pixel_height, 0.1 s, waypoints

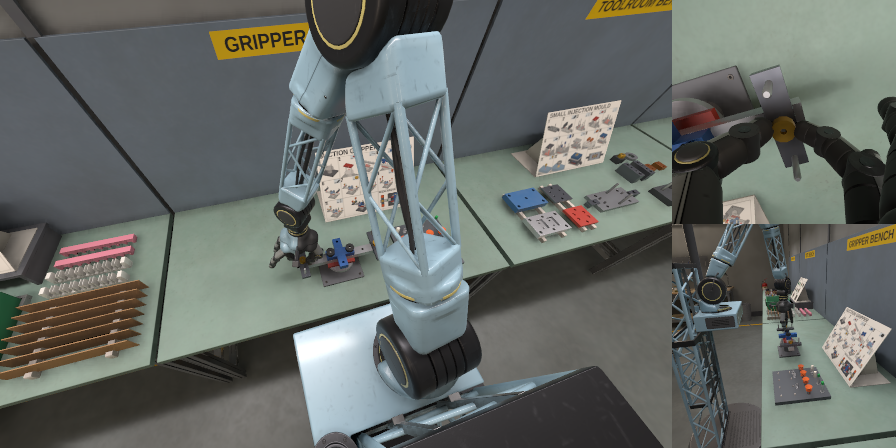R -115 785 426, -4 100 0, -100 -4 7, 19, tips 0 -23 176, 30 98 175, 0 19 178, -30 95 176. Base. Head -17 54. Camera 921, 0 81 59, 100 0 0

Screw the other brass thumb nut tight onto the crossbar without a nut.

R301257137500502500501t500500500i500502500m500501500r500500500 B500500500
